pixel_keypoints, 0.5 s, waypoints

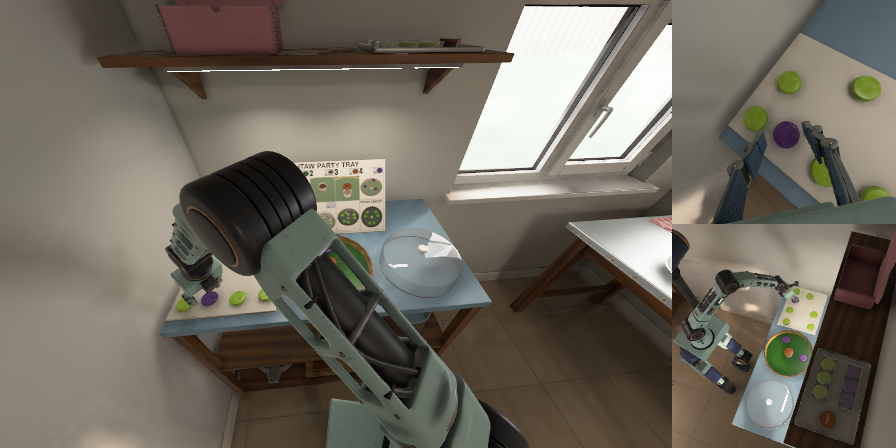R -402 206 688, -35 53 77, 56 -54 63, 63. Camera 673, 0 -75 -66

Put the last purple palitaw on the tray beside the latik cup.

R367586537
